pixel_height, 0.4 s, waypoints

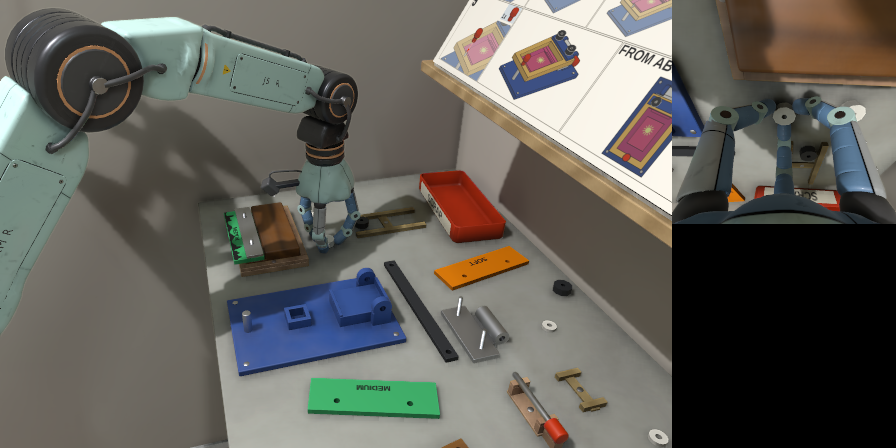R -16 508 764, 0 100 0, 21 0 98, 24, tips 0 -20 147, 17 10 147, -17 10 147. Base. Camera 523, 0 53 85, 100 0 0

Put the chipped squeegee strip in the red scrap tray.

R325224042500500500517t500491500i508504500m493504499 B500500500
